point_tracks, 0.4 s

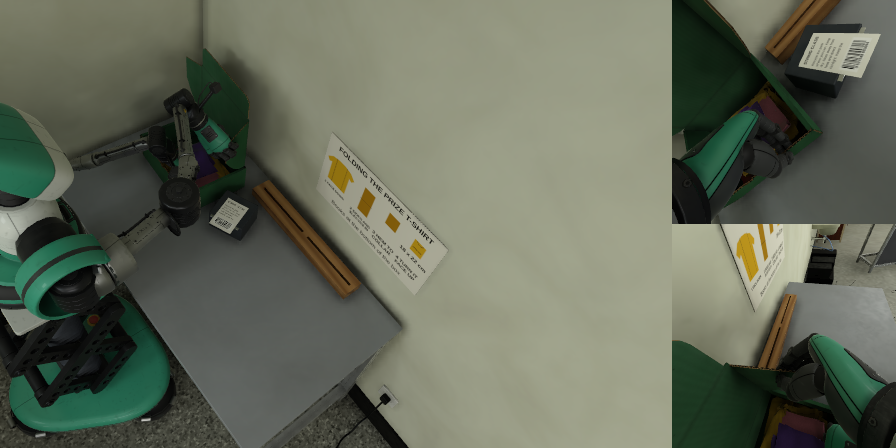R -313 -243 1617, 21 5 98, 55 82 -16, 0, tips 15 42 122, 21 54 124, 4 59 125, -12 65 122, -28 55 109. L -508 -125 1710, -44 62 65, -73 18 -66, 0, tips 16 -40 123, 21 -55 125, 4 -54 124, -12 -52 122, -27 -53 109. Base. Camera 1534, 19 -53 -82
0: (214.2, 134.1, 1.500)
1: (229.4, 139.8, 1.619)
2: (232.9, 145.0, 1.616)
3: (0.015, 0.042, 0.122)
4: (0.021, 0.054, 0.124)
5: (0.004, 0.059, 0.125)
6: (-0.012, 0.065, 0.122)
7: (-0.028, 0.055, 0.109)
10: (185.3, 157.7, 1.632)
11: (172.6, 184.3, 1.703)
12: (178.4, 183.5, 1.716)
13: (0.016, -0.040, 0.123)
14: (0.021, -0.055, 0.125)
15: (0.004, -0.054, 0.124)
16: (-0.012, -0.052, 0.122)
17: (-0.027, -0.053, 0.109)
base: (0.000, 0.000, 0.000)

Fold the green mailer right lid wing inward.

0: (215.9, 135.4, 1.501)
1: (229.5, 140.1, 1.620)
2: (233.4, 145.3, 1.618)
3: (0.024, 0.065, 0.110)
4: (0.020, 0.045, 0.120)
5: (0.005, 0.052, 0.122)
6: (-0.012, 0.060, 0.121)
10: (185.5, 157.9, 1.632)
11: (172.6, 184.4, 1.703)
12: (178.4, 183.6, 1.716)
13: (0.016, -0.039, 0.123)
14: (0.022, -0.055, 0.125)
15: (0.004, -0.055, 0.124)
16: (-0.012, -0.053, 0.123)
